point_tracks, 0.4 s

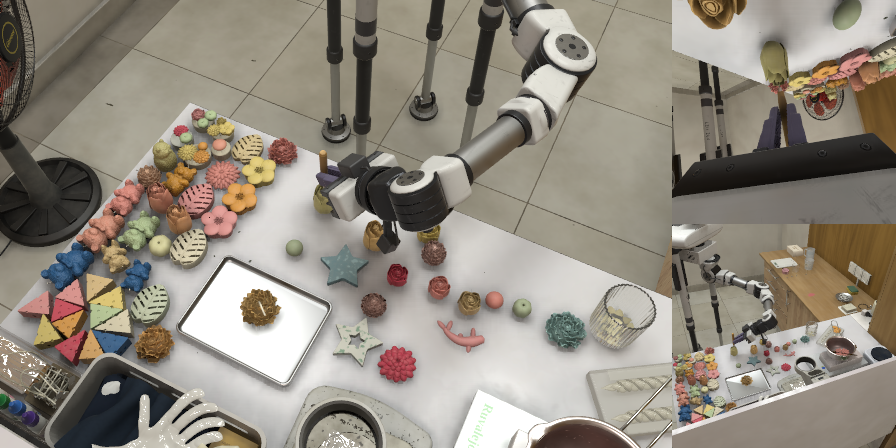R -11 -75 1023, -53 -20 83, -75 56 -34, 10. Camera 1681, -2 -53 -85
0: (371.5, 187.3, 0.924)
1: (335.2, 170.1, 1.028)
2: (320.6, 180.5, 1.018)

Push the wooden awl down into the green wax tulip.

0: (370.3, 191.5, 0.934)
1: (332.6, 176.7, 1.037)
2: (323.1, 183.6, 1.031)
